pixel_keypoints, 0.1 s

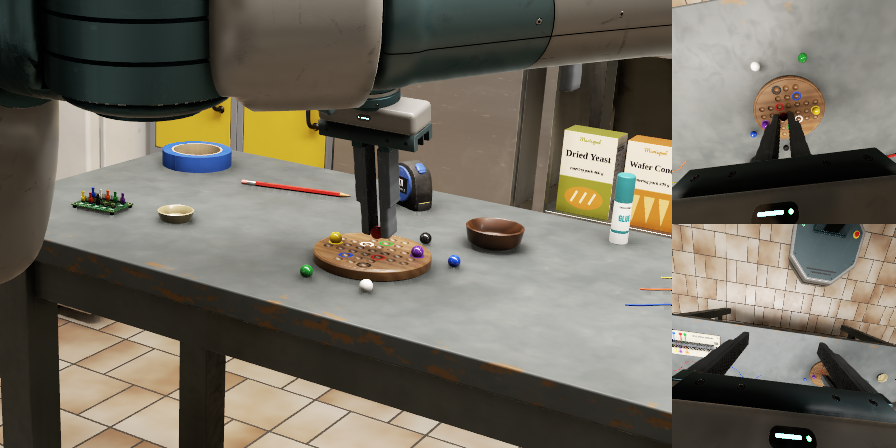R 143 -141 999, -5 95 30, -86 -20 48, 128. L 53 0 1385, 6 88 47, -86 -20 48, 15. Camera 467, 5 -95 -30

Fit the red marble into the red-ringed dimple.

R671100500737280500584248500 L540371495534501494555508496
